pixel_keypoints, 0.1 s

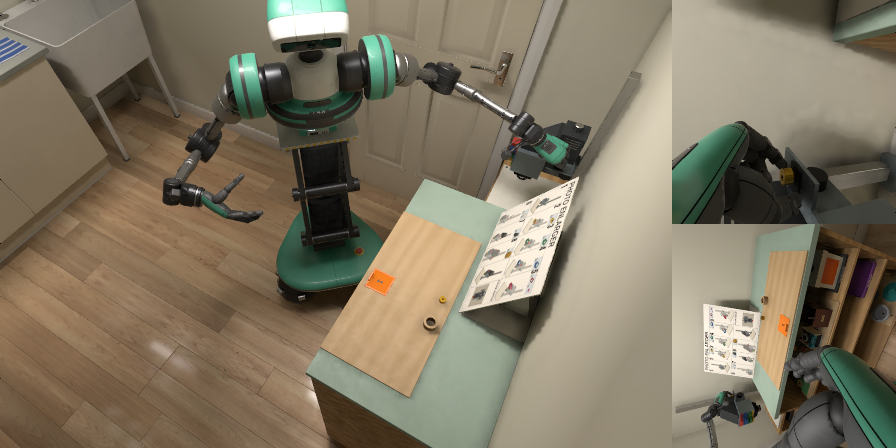R -251 -82 1264, 90 -43 7, 42 90 13, 96, tips 15 -12 123, 21 106 124, 4 106 125, -13 107 122, -28 104 102. L 751 -210 1487, 57 15 81, -57 -63 52, 14, tips 15 -30 125, 14 -75 127, 6 -44 74, -10 -40 66, -22 -39 59. Base. Camera 2064, -4 -59 -81

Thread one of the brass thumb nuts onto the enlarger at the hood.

R375483500403429500421483500t500500500i500500500 L710396495714408494719414497t500499500i502516497m500500500r500500500l500500500 B500500500
